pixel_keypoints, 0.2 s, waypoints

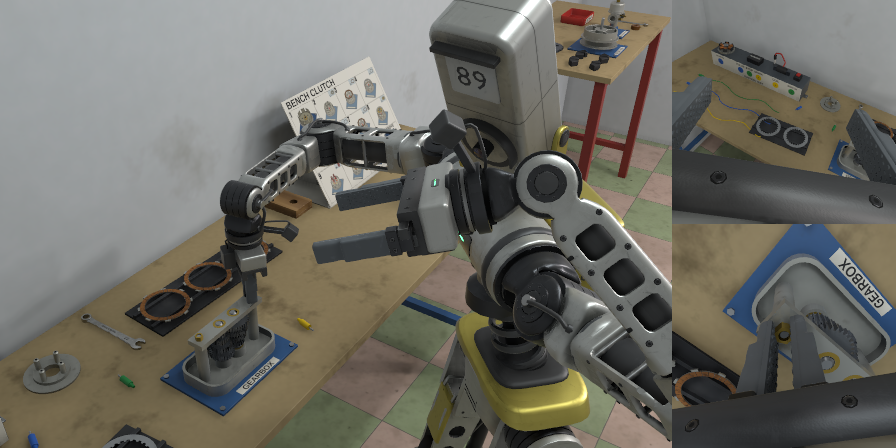R -164 133 1339, 1 84 54, 36 50 -79, 12. L 2 0 718, -94 17 28, 18 -44 88, 110. Base. Camera 956, -1 -84 -54

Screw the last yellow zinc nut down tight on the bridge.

R408525500412598497414607504 L615467500 B500500500
